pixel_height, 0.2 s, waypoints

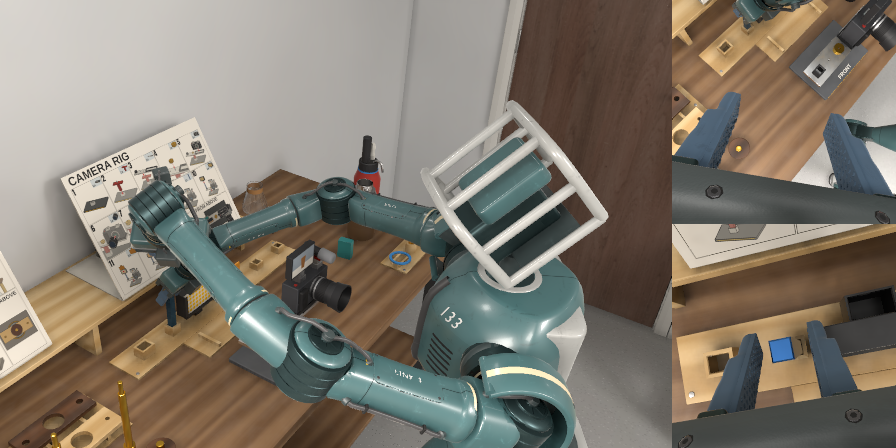R -326 1004 1266, -45 85 28, 53 1 85, 36. L -219 678 962, 1 80 61, 100 1 -2, 66. Base. Camera 1120, 3 53 85, 100 -5 0

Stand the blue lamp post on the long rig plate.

R168294116500500500464
